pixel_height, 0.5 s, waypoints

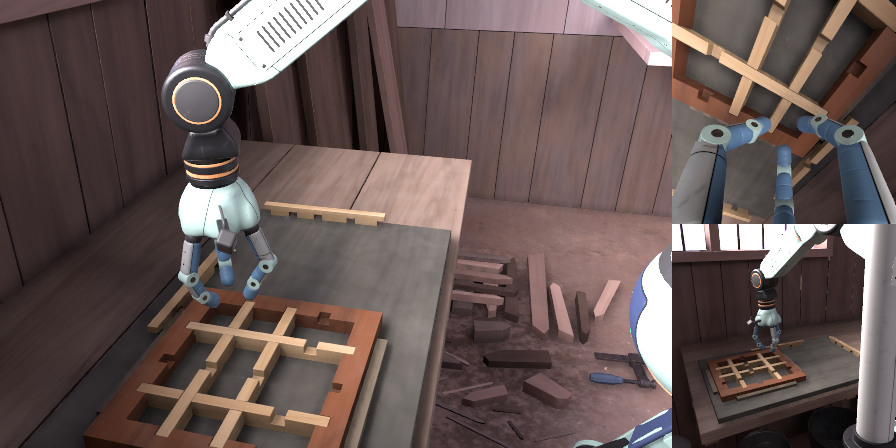R -132 425 666, 4 100 3, -97 3 26, 35, tips 0 -26 146, 23 13 147, -22 13 147. Base. Camera 505, 0 45 89, 100 0 0

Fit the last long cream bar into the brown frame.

R205254079494408501501t500501500i500500500m500500500 B499500500
